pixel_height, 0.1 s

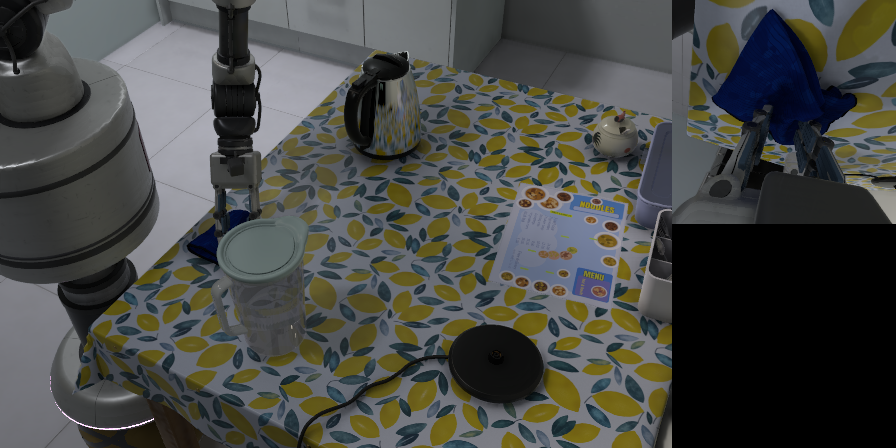R -233 914 969, -4 85 -52, 100 0 -8, 40. Camera 949, -4 68 74, 100 6 0

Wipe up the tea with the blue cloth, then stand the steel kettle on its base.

R238236034500500500501
